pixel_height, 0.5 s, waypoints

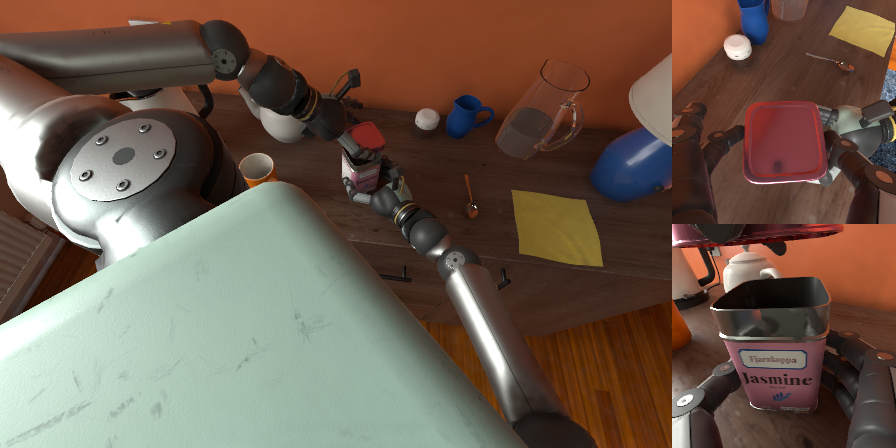R 66 587 462, -50 22 84, 86 0 51, 68, tips 0 -46 145, 23 41 147, 0 40 147, -23 39 146. L 54 477 472, 68 71 20, 27 1 -96, 75, tips 0 47 145, 23 -81 144, 0 -46 147, -23 -81 144. Camera 634, 0 88 48, 100 0 0

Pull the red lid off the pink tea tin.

R363174044500500500502t500499500i500501501m500501501r500501501 L366123186501503501485t500469495i500500500m500546487r500500500
